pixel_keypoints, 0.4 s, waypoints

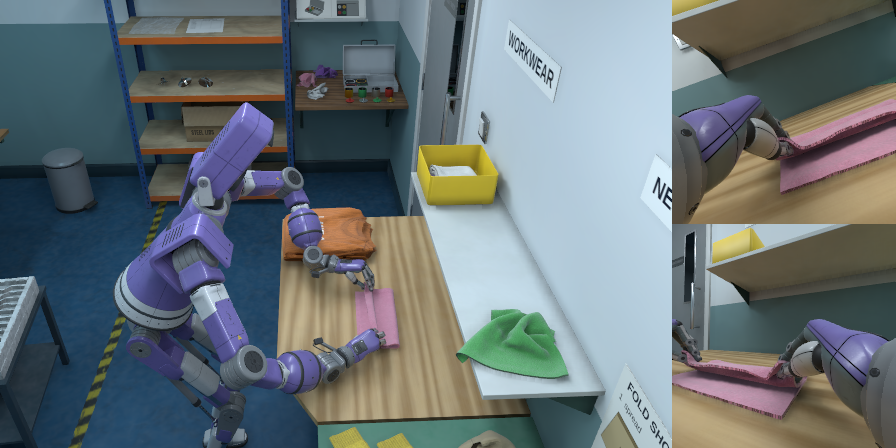R 123 349 1851, 41 2 91, 76 -56 -33, 0, tips 13 44 125, 22 52 126, 4 54 128, -13 47 121. L 114 222 2039, 58 79 19, -80 52 30, 0, tips 16 -41 125, 21 -52 126, 4 -50 127, -13 -47 122. Base. Camera 2141, 1 -83 -56

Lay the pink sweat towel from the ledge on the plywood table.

R522673500534667500539663500t509545474i497474486m502482490r500500500 L511554500528596501533592501t506457475i498526487m501516490r500499500 B499500500
